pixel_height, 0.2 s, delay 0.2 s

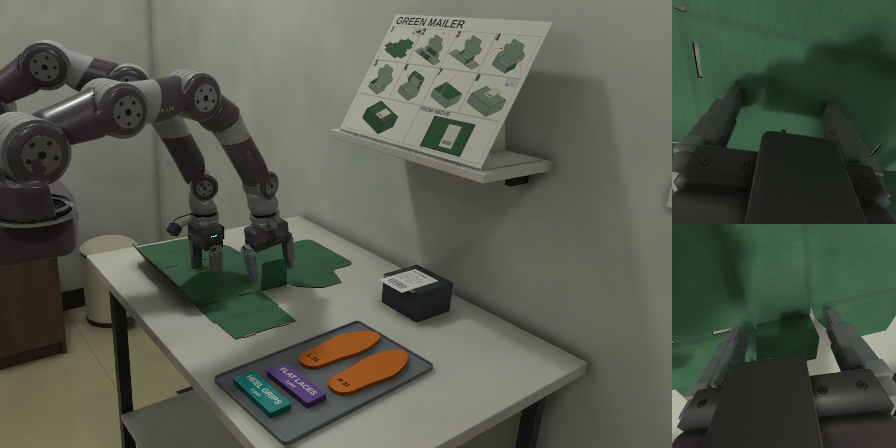R -123 586 1301, 12 99 9, 77 -15 62, 91. L -292 617 1351, 1 100 1, 62 0 -78, 93. Base. Camera 632, 2 33 94, 100 -5 0

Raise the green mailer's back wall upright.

R270272042501501500500 L205273004501500501501 B500500500
